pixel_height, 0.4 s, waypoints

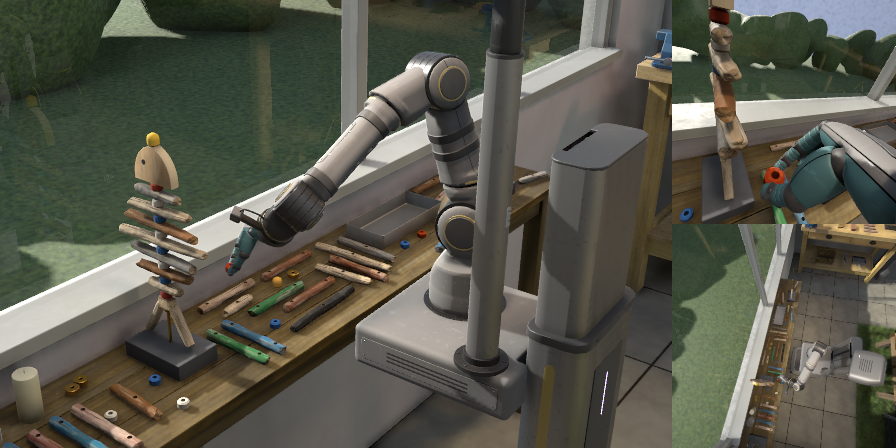R -176 733 1410, -53 85 -5, -8 0 100, 9, tips 14 23 105, 14 51 105, 6 38 53. Base. Camera 957, 0 42 91, 100 0 0

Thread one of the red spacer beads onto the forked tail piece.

R248234248500520500491t501513497i502488496m500499501 B500501500
